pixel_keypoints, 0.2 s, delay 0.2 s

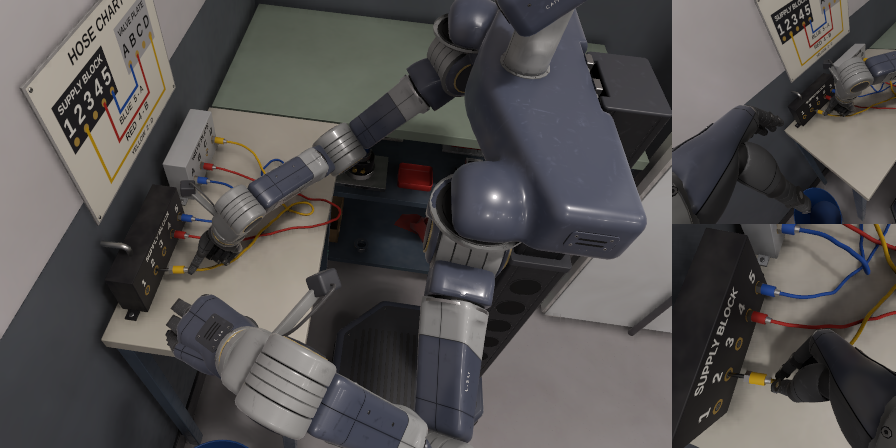R -293 87 997, -60 75 28, 9 -29 95, 0, tips 16 37 126, 17 53 126, 7 45 62, -10 43 56, -22 42 51. L -137 142 621, -4 37 93, 84 52 -17, 96, tips 15 12 123, 21 -106 124, 4 -106 125, -13 -107 122, -28 -104 102. Base. Camera 909, 5 -61 -79

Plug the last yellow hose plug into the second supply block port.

R386511493348571492354565498t502528489i504478491m500499500r500500500l500500500 L376636499431700500360625499 B500500500
